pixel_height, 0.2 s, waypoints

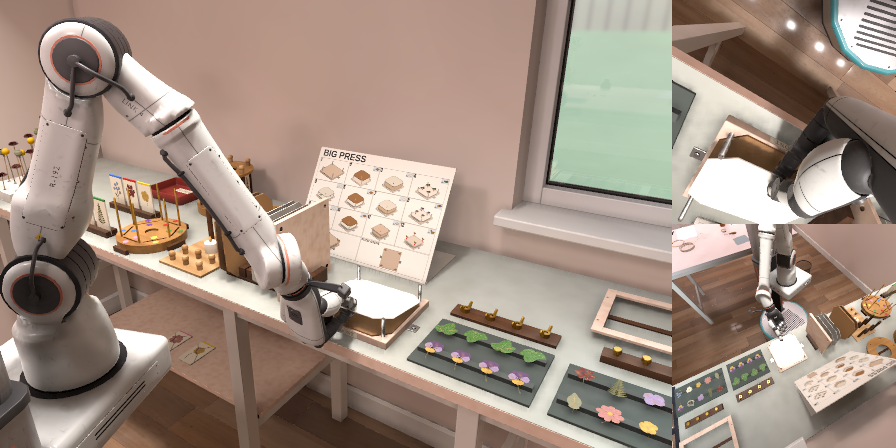R 12 607 958, 56 29 78, -28 95 -15, 0, tips 22 54 177, 24 71 178, 9 64 89, -15 60 79, -31 59 73. Base. Camera 664, -1 39 92, 100 2 0

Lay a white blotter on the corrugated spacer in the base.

R346313048500500500501t502516495i501491497m500500500r500500500l501500501
